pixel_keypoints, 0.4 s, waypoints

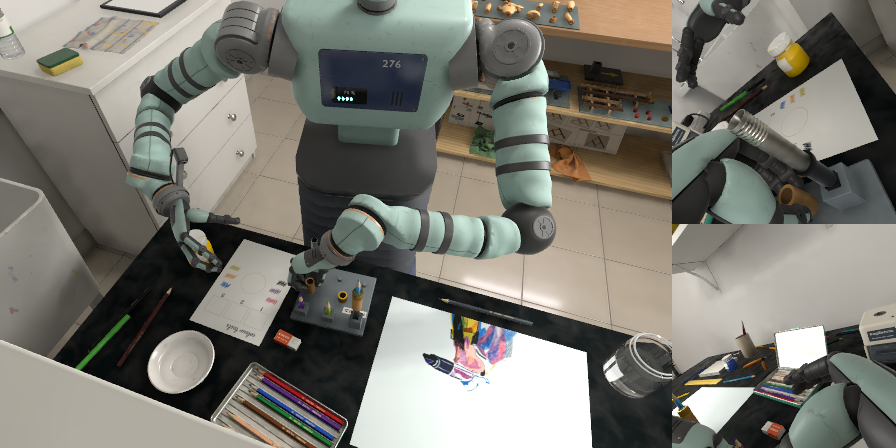R -194 31 724, 93 34 16, -16 74 -65, 81, tips 13 -10 103, 18 89 104, 3 90 105. L -51 114 794, 0 65 76, 99 -11 9, 12, tips 12 -25 105, 20 -49 106, 5 -50 106. Base. Camera 1457, 0 -66 -75

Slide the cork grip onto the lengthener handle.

R322490500 L469520483478578484467580485t501490498i499503499m500503498 B500500500
